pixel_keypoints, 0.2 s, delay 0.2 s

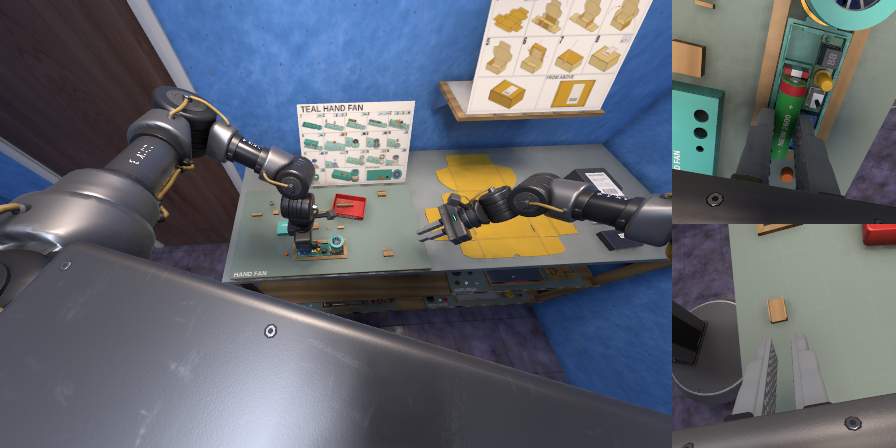R 263 34 682, -70 40 59, -5 -86 51, 13. L -95 61 739, 0 52 86, 6 86 -51, 17. Base. Head 15 59. Camera 721, 0 -52 -86

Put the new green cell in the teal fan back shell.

R625491500 L467503521470535522471525515 B500500500
